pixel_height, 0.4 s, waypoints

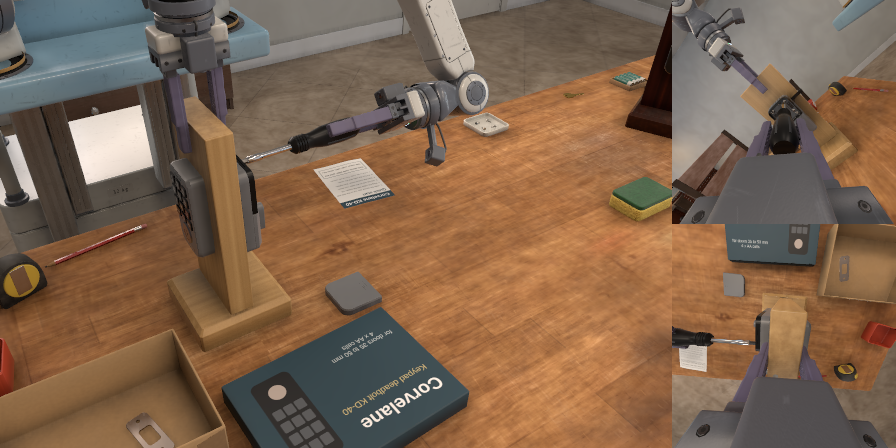R -165 365 667, 0 100 0, -85 0 -53, 35. L -11 423 784, -86 0 -52, -40 64 66, 33. Camera 649, 0 60 80, 100 1 0

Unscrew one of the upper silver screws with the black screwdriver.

R205140279500501500490 L331133223436500461490
